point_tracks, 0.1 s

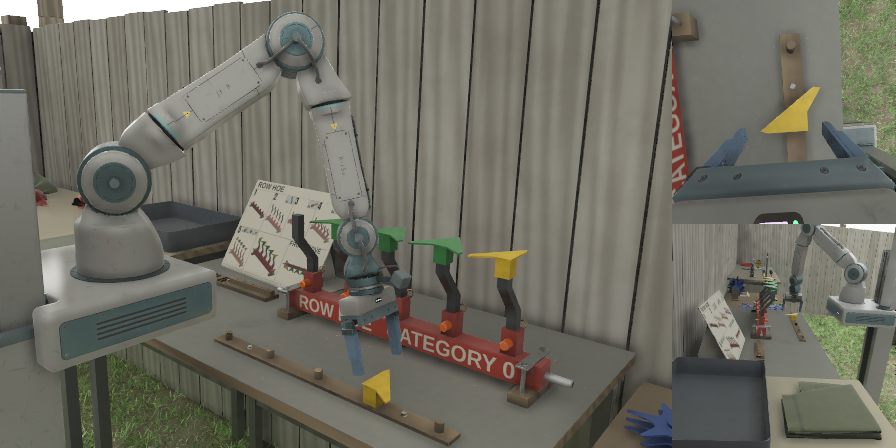R 76 242 1074, 17 98 4, -64 15 -75, 107. Base. Camera 552, 2 -98 -22
0: (365.7, 291.8, 1.069)
1: (396.7, 346.2, 1.122)
2: (355.3, 368.4, 1.026)
base: (0.000, 0.000, 0.000)

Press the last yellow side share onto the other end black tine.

0: (366.1, 297.7, 1.071)
1: (397.2, 351.8, 1.124)
2: (355.4, 374.3, 1.029)
